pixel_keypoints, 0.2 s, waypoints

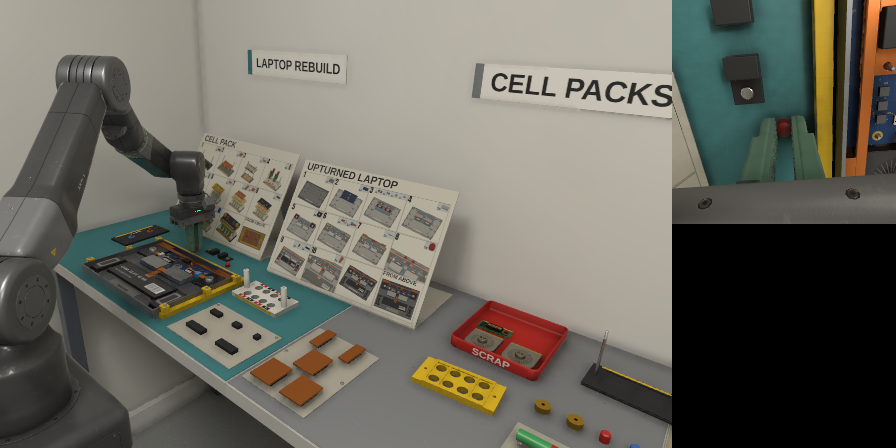R -386 59 1321, -3 94 35, -64 25 -73, 12. Base. Camera 553, 3 -93 -35

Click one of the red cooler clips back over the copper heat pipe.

R355461495362522492355525498 B500500500
